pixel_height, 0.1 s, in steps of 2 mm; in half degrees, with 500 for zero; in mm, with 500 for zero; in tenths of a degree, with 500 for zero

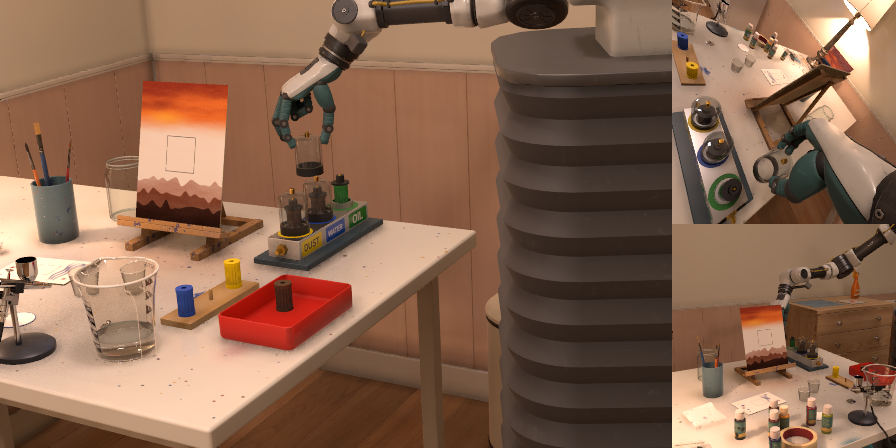R -77 447 1868, 0 100 1, -100 0 -9, 39, tips 15 19 124, 24 74 126, 6 74 125, -10 42 56, -22 41 51. Base. Camera 1338, -2 31 95, 100 6 0

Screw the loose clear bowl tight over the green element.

R324124458499483500485t501519496i499488498m500490497r500500500l500500500 B500500500
